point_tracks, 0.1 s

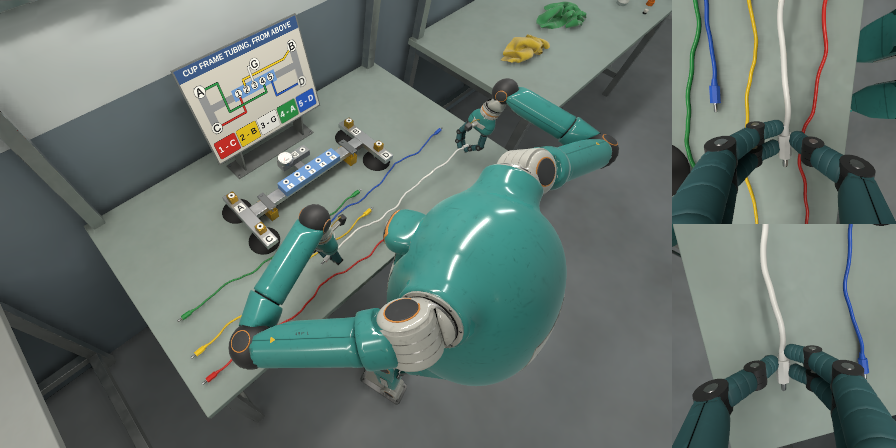R 441 -268 1302, -23 51 83, -58 -76 30, 6, tips 0 -14 144, 12 8 146, -12 11 146. L -19 86 1077, 12 41 91, 68 63 -38, 6, tips 0 14 144, 12 -8 146, -12 -11 147. Base. Camera 1040, 1 -53 -85
0: (482.7, 119.2, 1.202)
1: (466.1, 147.5, 1.298)
2: (460.9, 142.3, 1.306)
3: (0.000, -0.014, 0.144)
4: (0.012, 0.008, 0.146)
5: (-0.012, 0.011, 0.146)
10: (321.6, 237.4, 0.968)
11: (331.3, 256.2, 1.072)
12: (325.1, 250.1, 1.082)
13: (0.000, 0.014, 0.144)
14: (0.012, -0.008, 0.146)
15: (-0.012, -0.011, 0.147)
base: (0.000, 0.000, 0.000)

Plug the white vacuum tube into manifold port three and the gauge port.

0: (486.0, 114.5, 1.187)
1: (463.6, 142.2, 1.279)
2: (460.1, 137.8, 1.285)
3: (0.000, 0.013, 0.130)
4: (0.012, -0.013, 0.135)
5: (-0.012, -0.012, 0.135)
10: (312.6, 237.2, 0.946)
11: (327.0, 251.6, 1.053)
12: (322.1, 247.0, 1.060)
13: (0.000, -0.014, 0.129)
14: (0.012, 0.013, 0.134)
15: (-0.012, 0.013, 0.135)
